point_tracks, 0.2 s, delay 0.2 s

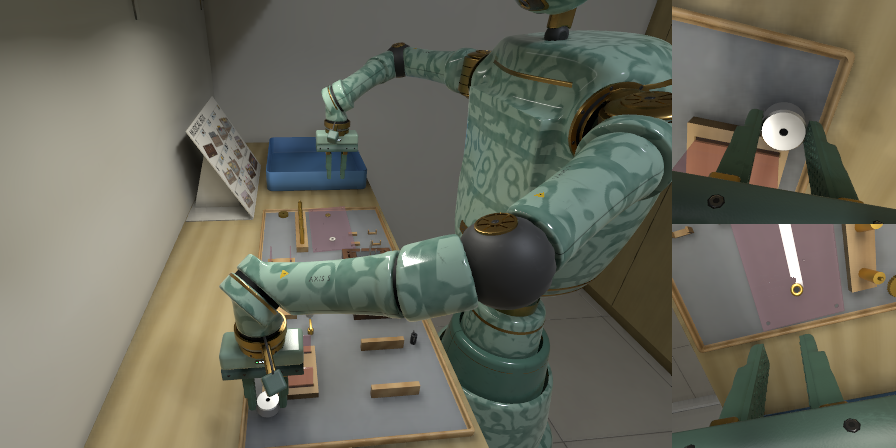R -1 -141 1122, -3 87 49, -99 2 -10, 27. L -104 265 603, -2 87 49, -99 4 -10, 35. Base. Camera 570, 3 -87 -49
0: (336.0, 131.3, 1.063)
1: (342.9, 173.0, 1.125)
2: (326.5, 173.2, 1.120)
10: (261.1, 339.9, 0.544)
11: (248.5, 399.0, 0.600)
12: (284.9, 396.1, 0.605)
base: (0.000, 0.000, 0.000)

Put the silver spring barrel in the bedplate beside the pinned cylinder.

0: (336.1, 131.3, 1.063)
1: (343.0, 172.9, 1.125)
2: (326.6, 173.1, 1.120)
10: (263.1, 290.5, 0.514)
11: (253.8, 357.2, 0.570)
12: (284.7, 354.8, 0.575)
